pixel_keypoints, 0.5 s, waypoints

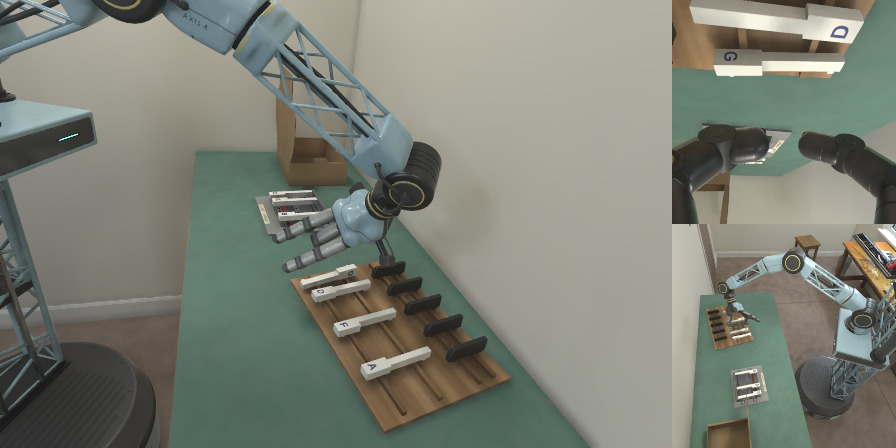R -2 44 848, -44 43 79, -84 13 -54, 22, tips 0 -24 158, 30 123 159, 0 21 160, -30 125 157. Base. Camera 555, 10 -88 -47

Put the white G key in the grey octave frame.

R522512502504540504490544511t500500500i500503498m500500500r500499501 B500500500
